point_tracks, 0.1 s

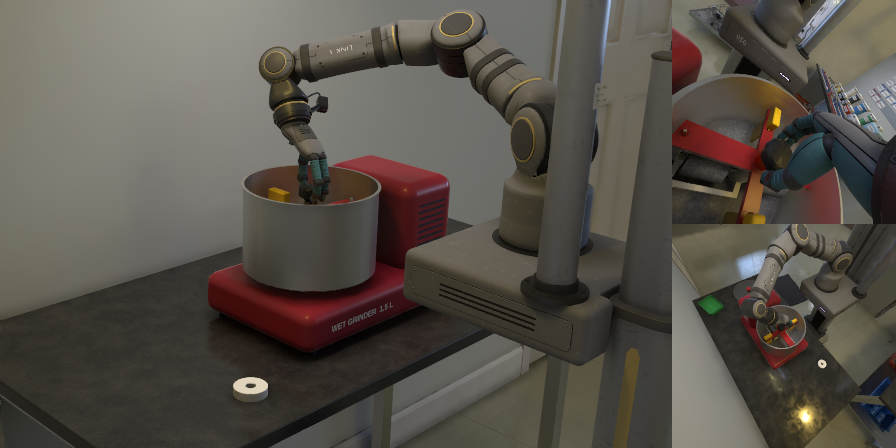R -43 -56 1673, -3 94 33, 43 31 -85, 45, tips 13 11 104, 20 68 105, 5 68 105. Base. Camera 731, 4 -94 -33
0: (311.4, 120.2, 1.633)
1: (301.8, 184.3, 1.701)
2: (317.7, 195.2, 1.646)
3: (0.013, 0.011, 0.104)
4: (0.020, 0.068, 0.105)
5: (0.005, 0.068, 0.105)
base: (0.000, 0.000, 0.000)

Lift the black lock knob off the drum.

0: (311.6, 119.8, 1.634)
1: (312.6, 183.7, 1.704)
2: (307.1, 195.0, 1.643)
5: (0.005, 0.069, 0.105)
